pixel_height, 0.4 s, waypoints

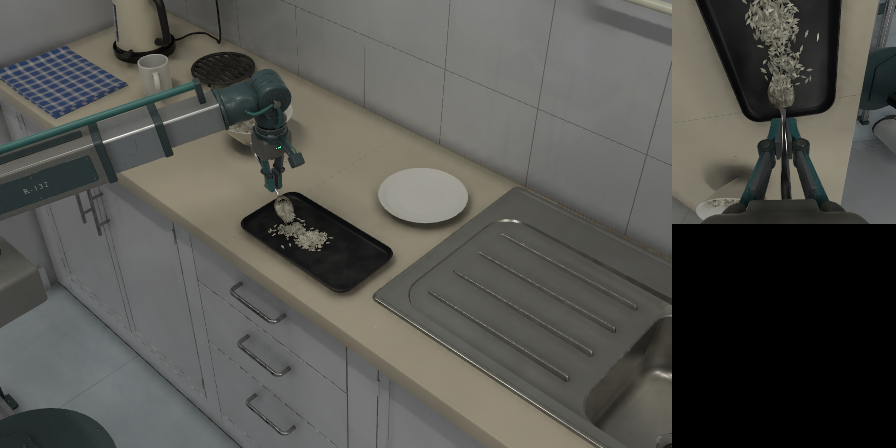R -154 1039 1393, -4 100 6, -79 0 -62, 5. Base. Camera 1131, -1 64 77, 100 2 0

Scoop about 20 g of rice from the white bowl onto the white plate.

R276181103531500525495 B500500500
